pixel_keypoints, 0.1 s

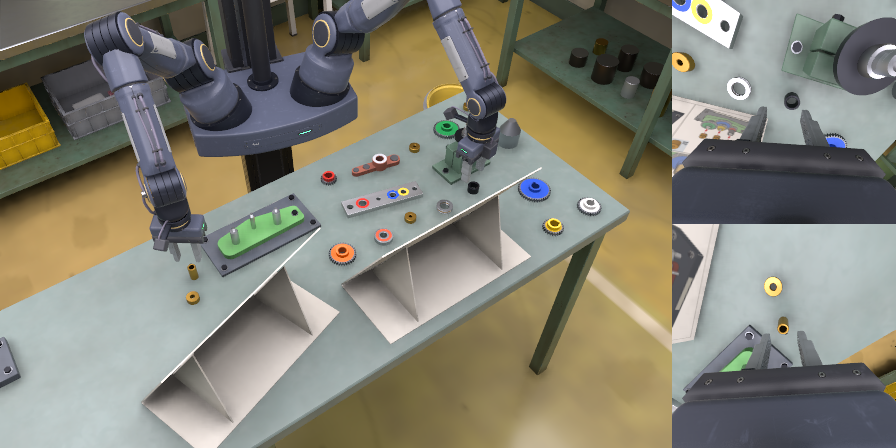R -340 72 1491, 3 65 76, -100 -3 6, 38. L 346 -133 1644, 3 66 75, 71 -54 45, 48. Base. Camera 2091, -3 -66 -75

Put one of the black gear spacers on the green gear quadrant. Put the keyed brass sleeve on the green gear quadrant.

R341496501364548501339547501 L646377511646418511631440510 B500500500
